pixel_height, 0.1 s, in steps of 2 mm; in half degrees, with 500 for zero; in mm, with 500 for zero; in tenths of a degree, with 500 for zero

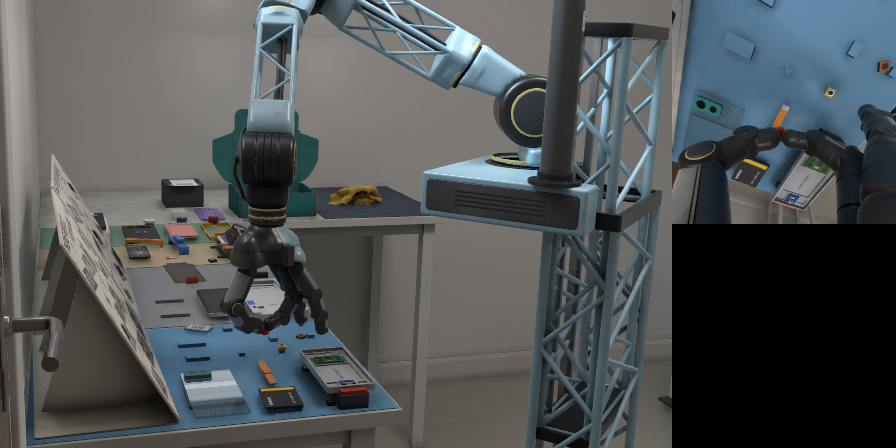R -101 466 1359, 0 100 0, 76 0 64, 2, tips 0 -17 158, 30 98 176, 0 8 160, -30 94 176. Base. Camera 1336, 1 21 98, 100 -3 0

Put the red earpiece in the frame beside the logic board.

R297329434499524499499t500505497i500500500m500493496r500500500
